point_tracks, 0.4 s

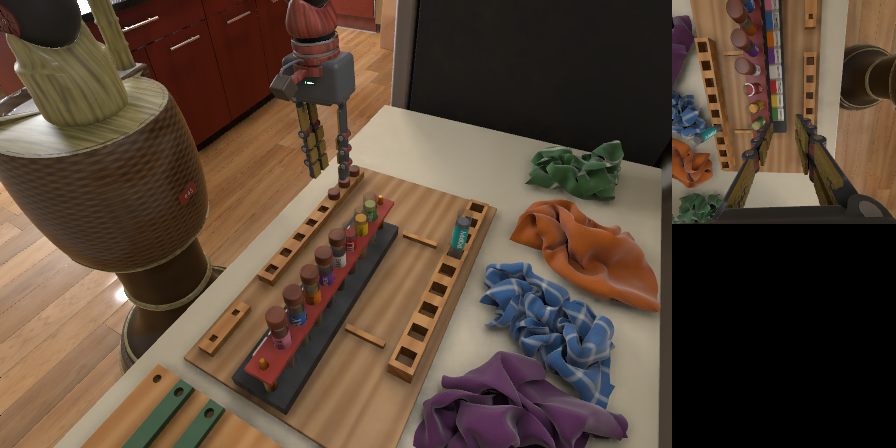R -9 -100 659, 10 74 67, -86 -27 42, 36. Camera 595, -4 -71 -70
0: (320.9, 94.8, 0.579)
1: (344.1, 166.9, 0.647)
2: (315.5, 160.1, 0.671)

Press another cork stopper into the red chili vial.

0: (319.2, 76.0, 0.656)
1: (339.9, 142.0, 0.725)
2: (314.4, 136.5, 0.749)
